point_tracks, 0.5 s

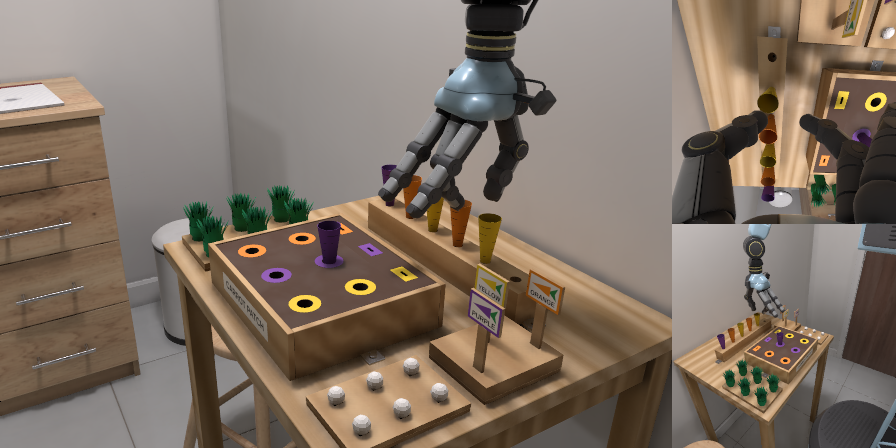R 187 -46 846, -1 91 41, -86 20 -46, 40, tips 0 -33 176, 30 122 160, 0 30 178, -30 122 160. Camera 472, 0 -91 -42
0: (483.3, 100.5, 0.797)
1: (490.6, 184.9, 0.860)
2: (456.9, 192.8, 0.832)
3: (0.000, -0.033, 0.176)
4: (0.030, 0.122, 0.160)
5: (0.000, 0.030, 0.178)
6: (-0.030, 0.122, 0.160)

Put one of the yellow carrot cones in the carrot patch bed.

0: (501.4, 102.6, 0.800)
1: (507.9, 186.2, 0.863)
2: (474.6, 194.4, 0.836)
4: (0.030, 0.126, 0.156)
5: (0.000, 0.031, 0.178)
6: (-0.030, 0.126, 0.156)
